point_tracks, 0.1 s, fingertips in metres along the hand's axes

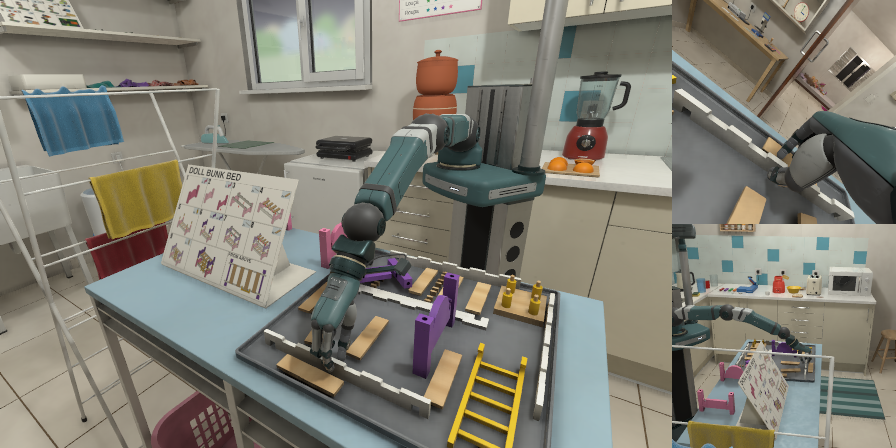R -1 225 577, 2 97 24, -59 21 -78, 8, tips 15 30 124, 16 62 126, 6 44 74. Base. Camera 462, -4 -93 -37
0: (332.7, 291.6, 0.548)
1: (339.1, 353.7, 0.587)
2: (329.3, 362.2, 0.566)
3 thumb: (0.015, 0.030, 0.124)
4 index: (0.016, 0.062, 0.126)
5 middle: (0.006, 0.044, 0.074)
base: (0.000, 0.000, 0.000)

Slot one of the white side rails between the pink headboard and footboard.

0: (332.7, 291.7, 0.548)
1: (337.8, 354.8, 0.584)
2: (330.7, 360.9, 0.569)
3 thumb: (0.015, 0.035, 0.124)
4 index: (0.016, 0.056, 0.126)
